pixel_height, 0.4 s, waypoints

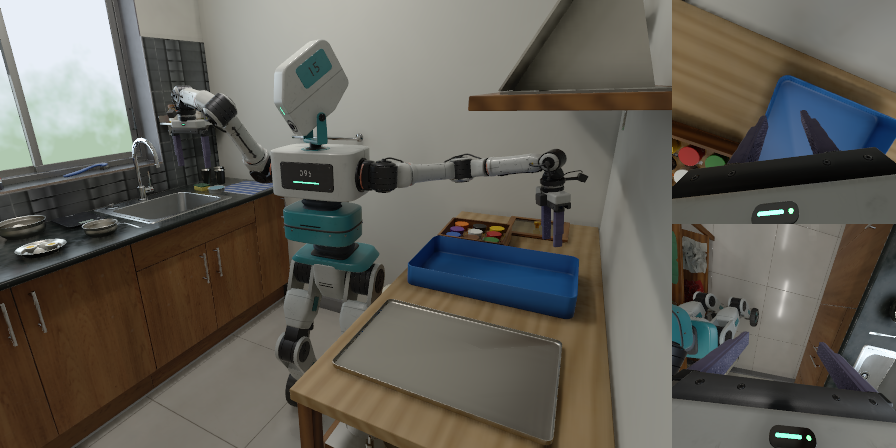R -563 255 1544, 0 100 0, -90 0 44, 128. L 684 481 1202, 13 99 -1, -1 -1 -100, 61. Base. Camera 614, -1 32 95, 100 3 0

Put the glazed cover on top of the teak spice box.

R193163359500500500500 L551238133500500500500 B443493635
